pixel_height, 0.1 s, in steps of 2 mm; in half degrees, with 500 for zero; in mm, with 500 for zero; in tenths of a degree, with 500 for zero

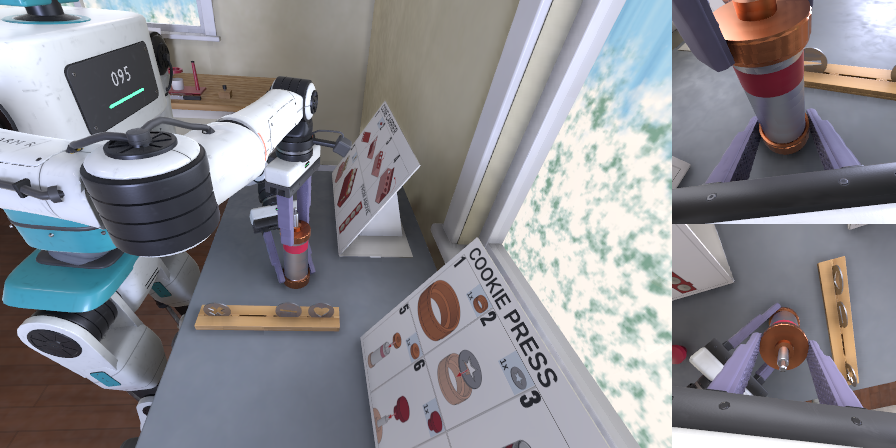R -56 418 514, 0 100 0, -35 0 -94, 61. L -56 547 512, 35 57 -74, -90 0 -43, 61. Base. Camera 1368, 4 61 79, 100 -6 0

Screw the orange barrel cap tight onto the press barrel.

R295228474501515500494 L295272410500500500490 B500500500
